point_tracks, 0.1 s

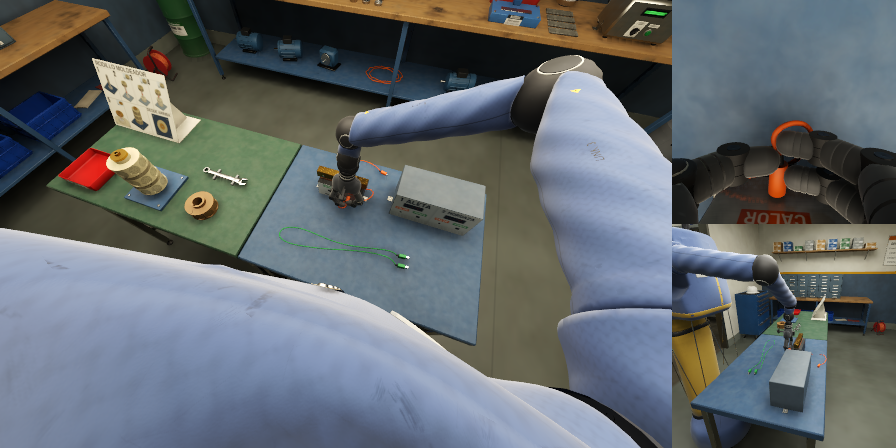R 39 -89 961, -1 48 88, -94 -30 16, 0, tips 0 -15 159, 15 3 161, -15 11 160. Base. Camera 863, 0 -45 -89
0: (345.5, 184.8, 0.856)
1: (346.3, 203.0, 0.960)
2: (341.9, 201.7, 0.963)
3: (0.000, -0.015, 0.159)
4: (0.015, 0.003, 0.161)
5: (-0.015, 0.011, 0.160)
base: (0.000, 0.000, 0.000)

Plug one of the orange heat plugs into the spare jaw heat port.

0: (346.2, 183.2, 0.859)
1: (347.1, 201.5, 0.963)
2: (342.6, 200.2, 0.966)
3: (0.000, -0.002, 0.151)
4: (0.015, -0.007, 0.154)
5: (-0.015, 0.000, 0.154)
